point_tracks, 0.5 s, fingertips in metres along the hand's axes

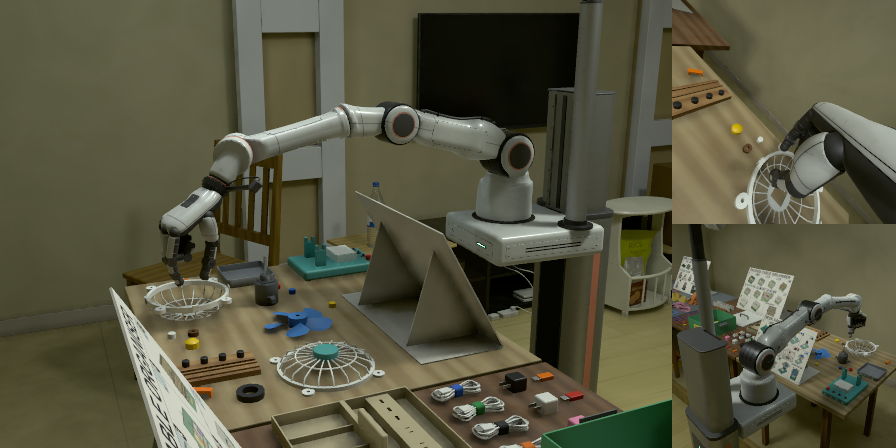R -323 114 1580, 0 97 26, -79 16 -59, 22, tips 21 36 176, 21 97 178, 9 62 105, -14 57 93, -31 55 84. Base. Camera 631, -1 -97 -26
0: (187.8, 222.3, 1.549)
1: (199.2, 272.1, 1.593)
2: (182.2, 275.9, 1.568)
3 thumb: (0.021, 0.036, 0.176)
4 index: (0.021, 0.097, 0.178)
5 middle: (0.009, 0.062, 0.105)
6 ring: (-0.014, 0.057, 0.093)
7 little: (-0.031, 0.055, 0.084)
base: (0.000, 0.000, 0.000)

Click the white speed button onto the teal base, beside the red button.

0: (187.7, 222.0, 1.551)
1: (199.0, 271.9, 1.594)
2: (182.2, 275.6, 1.570)
5 middle: (0.009, 0.062, 0.106)
6 ring: (-0.014, 0.058, 0.093)
7 little: (-0.030, 0.056, 0.084)
base: (-0.002, 0.033, -0.001)
